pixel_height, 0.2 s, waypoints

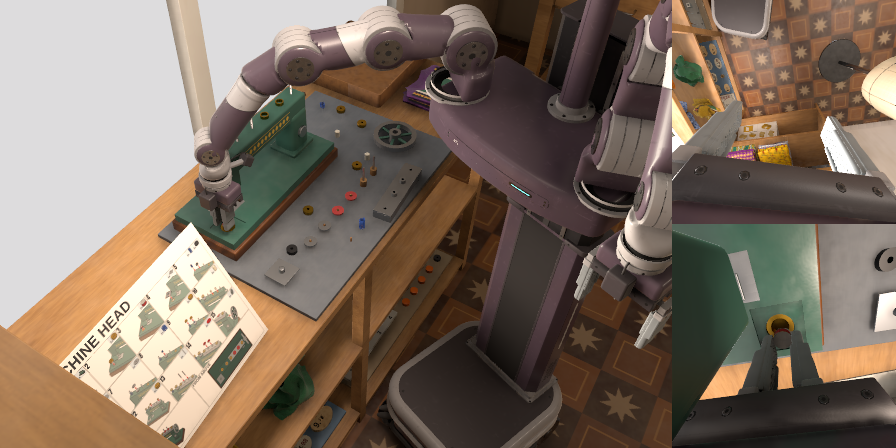R -265 1141 1071, 0 100 0, 84 0 -54, 19. L 387 798 567, 0 100 0, 61 0 -79, 94. Base. Camera 1230, -1 73 68, 100 1 0

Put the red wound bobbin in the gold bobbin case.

R222222082500501501481 L613312432 B500500500
